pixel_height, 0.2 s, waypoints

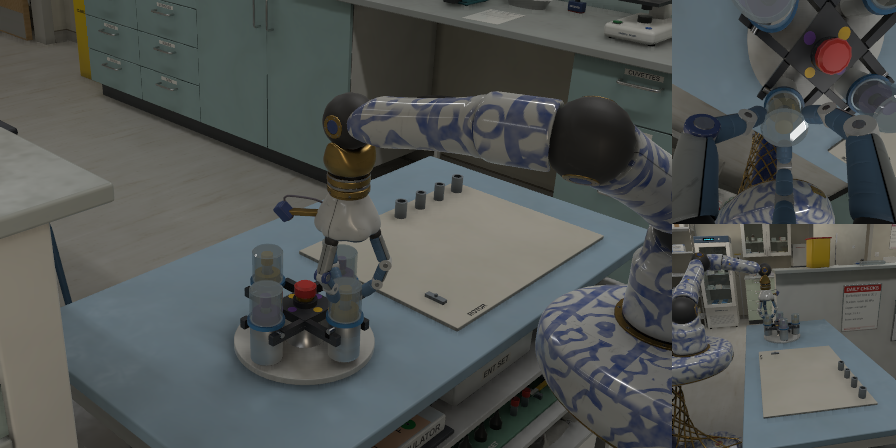R 32 624 1078, 1 100 0, 57 -1 82, 41, tips 0 -28 145, 25 14 145, -25 15 145. Base. Camera 764, 1 44 90, 100 -3 0

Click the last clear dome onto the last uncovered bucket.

R344287136500500500485t500528485i464479475m535479475 B500500500
